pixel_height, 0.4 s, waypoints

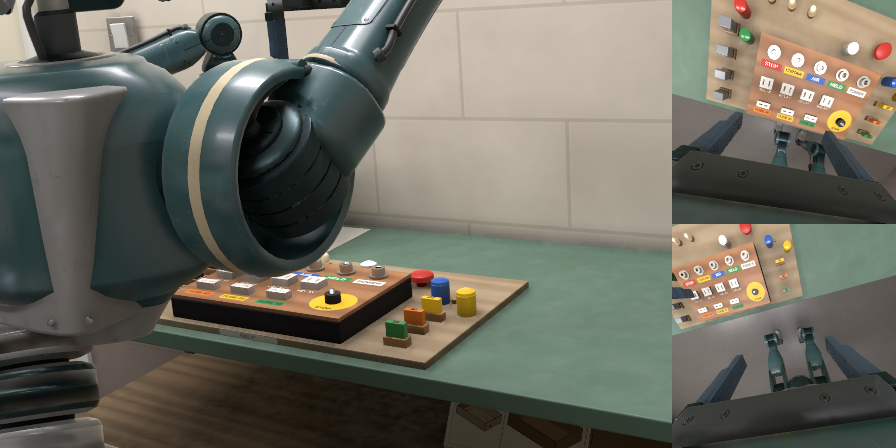R -30 124 1221, 0 100 0, 82 0 -57, 110. L -184 293 1473, -1 100 1, 87 1 -50, 110. Base. Camera 530, -2 26 97, 100 9 0

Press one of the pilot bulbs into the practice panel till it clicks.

R319068406 L233170237 B520525502
